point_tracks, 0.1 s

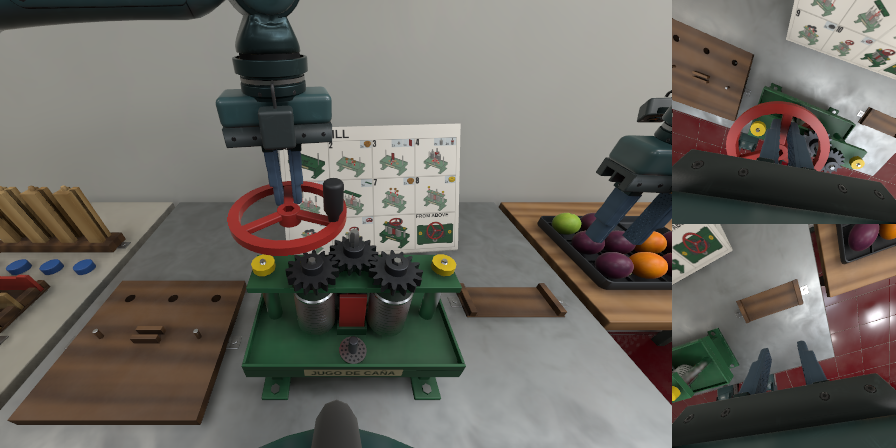R 372 11 345, 0 79 62, 100 6 -8, 37. L -62 -40 340, 0 79 61, 99 -10 13, 12. Base. Head 0 38. Camera 432, 0 -79 -61
0: (693.9, 142.9, 0.270)
1: (593.6, 230.2, 0.347)
2: (640.2, 232.7, 0.342)
10: (274.0, 91.4, 0.266)
11: (299.3, 191.5, 0.342)
12: (274.8, 193.5, 0.338)
base: (0.000, 0.000, 0.000)
head: (0.002, 0.660)

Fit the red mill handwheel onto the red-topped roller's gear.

0: (694.3, 142.8, 0.270)
1: (593.8, 230.1, 0.346)
2: (640.4, 232.7, 0.342)
10: (287.7, 94.0, 0.255)
11: (307.0, 196.5, 0.331)
12: (291.1, 199.4, 0.326)
head: (0.000, 0.660)
